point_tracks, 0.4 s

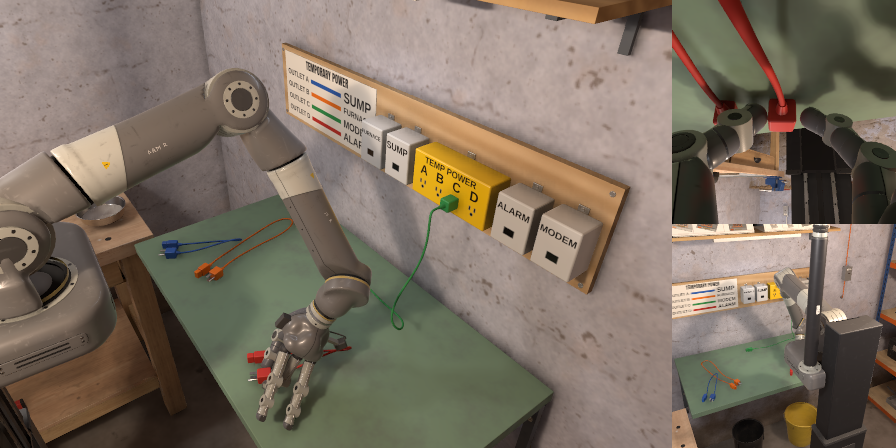R -142 315 1070, -59 72 36, 15 54 -83, 29, tips 0 -27 175, 30 125 156, 0 25 178, -30 125 156. Camera 887, -1 -83 -57
0: (300.6, 335.0, 1.027)
1: (268.1, 362.2, 1.091)
2: (269.0, 380.3, 1.050)
3: (0.000, -0.027, 0.175)
4: (0.030, 0.125, 0.156)
5: (0.000, 0.025, 0.178)
6: (-0.030, 0.125, 0.156)

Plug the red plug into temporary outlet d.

0: (300.0, 335.1, 1.030)
1: (267.8, 366.4, 1.084)
2: (268.4, 376.6, 1.060)
3: (0.000, -0.022, 0.175)
5: (0.000, 0.018, 0.178)
6: (-0.030, 0.126, 0.156)
